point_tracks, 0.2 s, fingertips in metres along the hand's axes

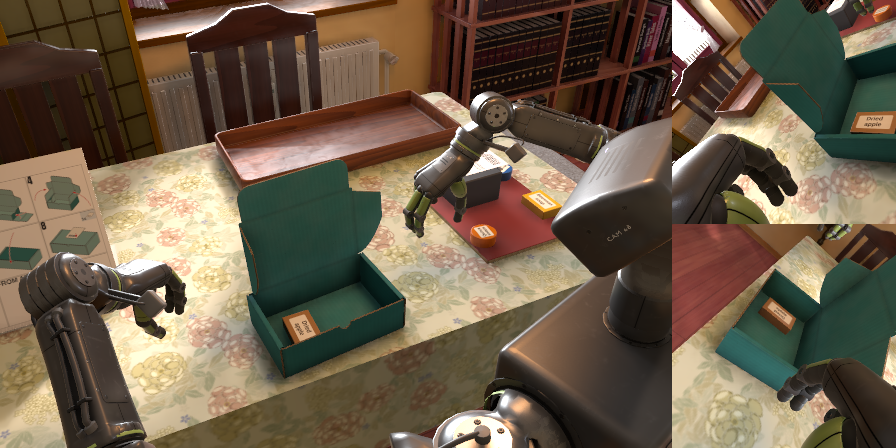R 191 -3 1123, 4 81 59, -92 26 -30, 71, tips 15 4 124, 24 89 125, 6 90 125, -10 40 66, -21 39 59. L -250 139 883, 10 70 70, -29 70 -66, 28, tips 15 -26 124, 24 -69 125, 6 -68 125, -10 -40 66, -21 -39 59. Base. Camera 1544, -5 -81 -58
0: (441.0, 166.1, 1.053)
1: (457.6, 215.3, 1.137)
2: (415.8, 228.0, 1.110)
3 thumb: (0.015, 0.004, 0.124)
4 index: (0.024, 0.089, 0.125)
5 middle: (0.006, 0.090, 0.125)
6 ring: (-0.010, 0.040, 0.066)
7 little: (-0.021, 0.039, 0.059)
10: (138.0, 263.8, 0.799)
11: (157.4, 330.5, 0.868)
12: (172.8, 304.4, 0.899)
13 thumb: (0.015, -0.026, 0.124)
14 index: (0.024, -0.069, 0.125)
15 middle: (0.006, -0.068, 0.125)
16 ring: (-0.010, -0.040, 0.066)
17 little: (-0.021, -0.039, 0.059)
base: (0.000, 0.000, 0.000)

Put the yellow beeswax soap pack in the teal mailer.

0: (458.4, 154.3, 1.082)
1: (473.5, 203.0, 1.166)
2: (433.2, 215.2, 1.139)
4 index: (0.024, 0.090, 0.125)
6 ring: (-0.010, 0.040, 0.065)
10: (138.0, 264.1, 0.799)
11: (157.3, 330.8, 0.867)
12: (172.8, 304.6, 0.899)
14 index: (0.024, -0.068, 0.125)
17 little: (-0.021, -0.040, 0.059)
